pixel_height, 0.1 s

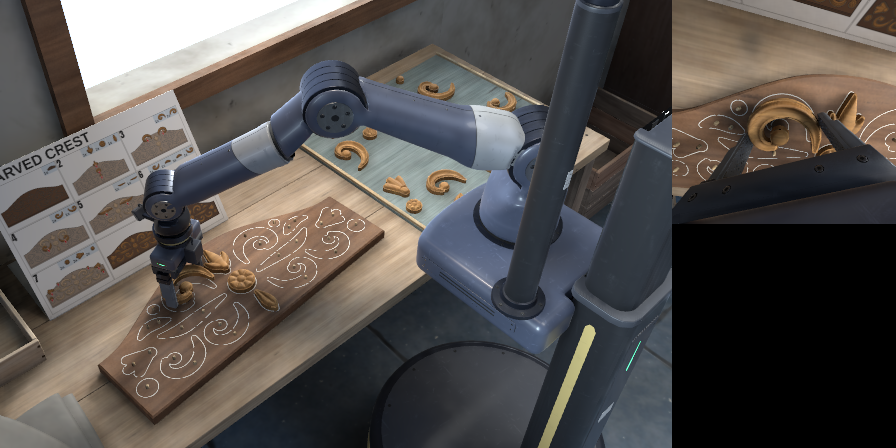R -285 1075 929, 1 100 0, 32 0 95, 94. Base. Camera 1136, 0 70 71, 100 0 0

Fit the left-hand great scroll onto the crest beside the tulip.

R183282055500500501490 B500500500
